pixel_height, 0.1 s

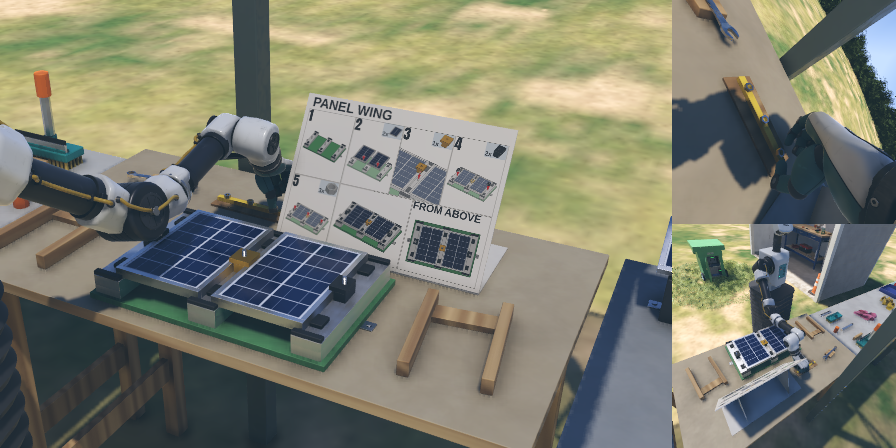R -110 789 1564, 21 98 0, -1 0 100, 14, tips 17 27 106, 17 67 107, 6 44 75, -10 40 66, -21 39 60. Base. Camera 811, 1 47 88, 100 -2 0

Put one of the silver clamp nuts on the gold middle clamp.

R275207019501500501499t500500500m499500500r499500500l500500500 B500500500
